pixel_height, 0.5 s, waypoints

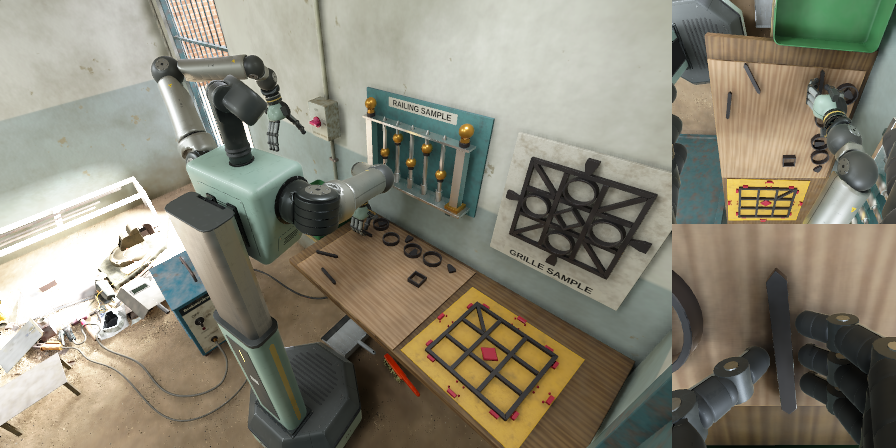R 26 1027 1217, 0 100 0, -71 0 -70, 18, tips 0 -19 144, 23 16 146, 0 17 146, -23 17 146. L -248 570 1270, 17 98 -7, 74 -8 67, 126, tips 0 76 145, 23 -74 147, 0 -74 147, -23 -74 147. Base. Camera 1058, -6 63 78, 100 10 0

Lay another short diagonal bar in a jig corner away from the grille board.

R362229026500500500491t500504500i500496500m500495500r500496500 L288138488500500500500 B500500500
